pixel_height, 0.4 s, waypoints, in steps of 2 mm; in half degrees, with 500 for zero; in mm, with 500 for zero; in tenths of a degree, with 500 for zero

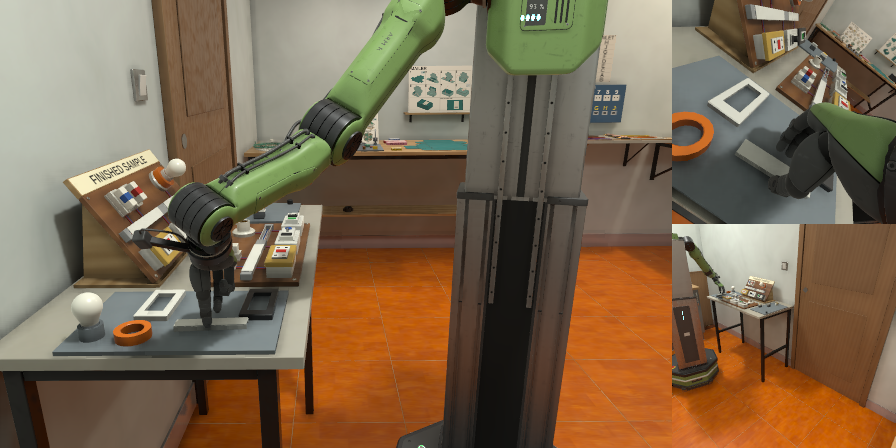R -212 363 726, -4 100 0, -9 0 100, 34, tips 15 22 125, 24 71 125, 6 71 125, -10 40 66. Base. Camera 1200, 0 28 96, 100 1 0

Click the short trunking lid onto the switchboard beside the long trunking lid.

R211319410501504496499t500500499i500500501m500500500r499500500 B500500500
